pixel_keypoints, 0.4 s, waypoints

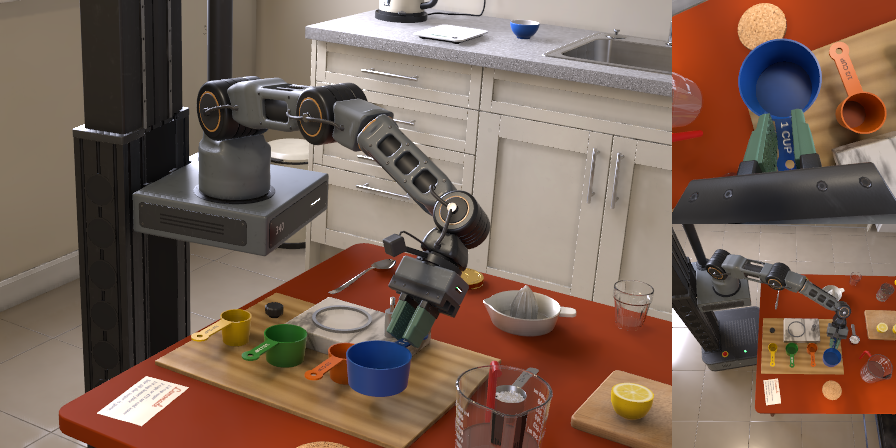R 101 157 1616, -45 87 -21, -75 -24 62, 19. Base. Camera 818, 4 -94 -35

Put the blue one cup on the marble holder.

R604530518558627539553619534 B500500500
